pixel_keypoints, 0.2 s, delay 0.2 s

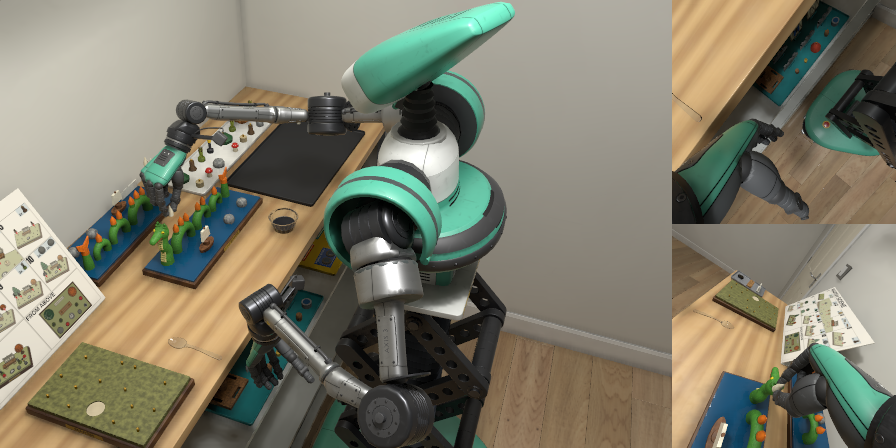R -373 -33 1441, -5 83 55, -57 43 -70, 1, tips 15 34 125, 16 56 126, 7 44 65, -10 43 58, -22 42 53. L -89 313 1321, 53 81 25, 61 -16 -78, 96, tips 15 12 123, 21 -106 124, 4 -106 125, -13 -107 122, -28 -104 102. Base. Camera 1035, 1 -79 -62

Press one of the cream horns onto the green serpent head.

R321411493327481492322484495t501508498i501493498m500500500r500500500l501500499 L423659500 B500500500
